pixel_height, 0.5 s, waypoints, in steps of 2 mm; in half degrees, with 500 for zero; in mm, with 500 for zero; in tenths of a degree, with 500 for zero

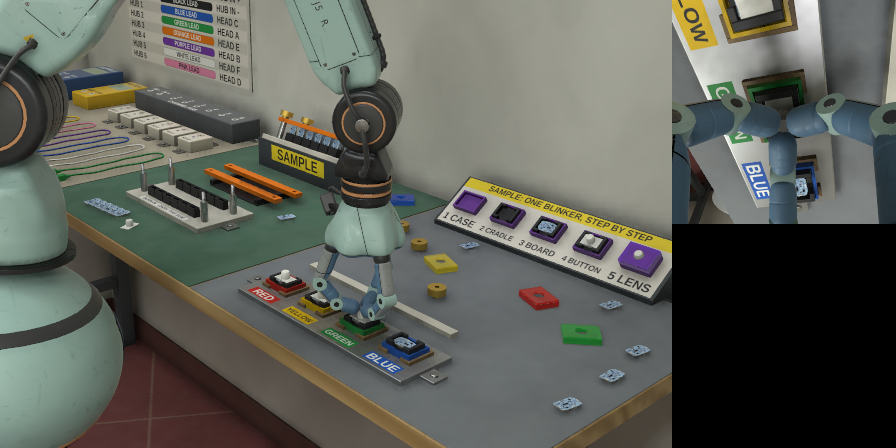R 33 499 984, -1 100 1, 100 1 -1, 6, tips 0 -12 132, 9 5 133, -10 5 131. Base. Camera 1327, 0 36 93, 100 0 0

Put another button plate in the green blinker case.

R362312414499500500494t500502498i498499499m502499499 B500500500
